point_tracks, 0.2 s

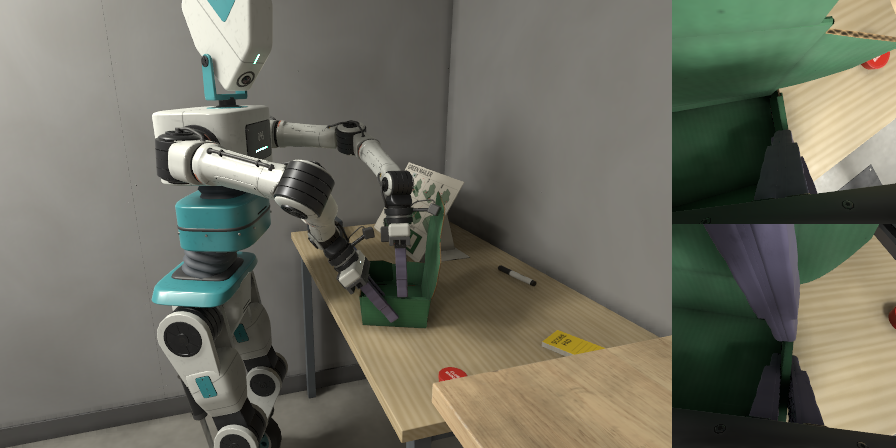R 136 219 1077, 64 76 14, -14 29 -95, 9. L 159 162 1064, 5 100 6, -16 6 -99, 0. Base. Camera 1342, -2 -96 -29
0: (359.9, 276.5, 1.061)
1: (391.2, 310.1, 1.091)
2: (391.0, 316.0, 1.063)
10: (399.3, 240.9, 1.057)
11: (401.4, 291.5, 1.054)
12: (401.4, 289.7, 1.074)
base: (0.000, 0.000, 0.000)

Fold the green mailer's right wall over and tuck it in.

0: (360.7, 280.6, 1.063)
1: (391.2, 314.5, 1.094)
2: (391.0, 320.4, 1.067)
10: (399.3, 251.8, 1.066)
11: (401.5, 301.8, 1.066)
12: (401.6, 299.5, 1.086)
